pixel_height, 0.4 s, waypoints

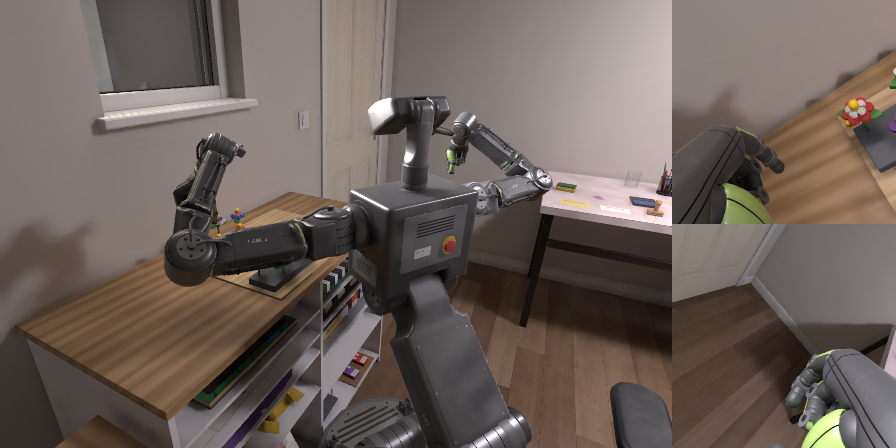R 430 401 1427, 0 100 0, 17 0 99, 19, tips 17 23 106, 17 71 108, 6 43 74, -10 40 66, -21 39 60. L -362 402 974, 0 100 0, 92 0 -39, 52, tips 15 0 124, 15 -90 125, 6 -44 74, -10 -40 67, -21 -39 60. Base. Camera 637, 0 40 92, 100 -1 0

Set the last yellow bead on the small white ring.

R448172236500501500499t500499501i501499500m500500499r500500500l500500500 L192216221503530499474t501482482i501519483m500500500r500500500l500500500 B500500500
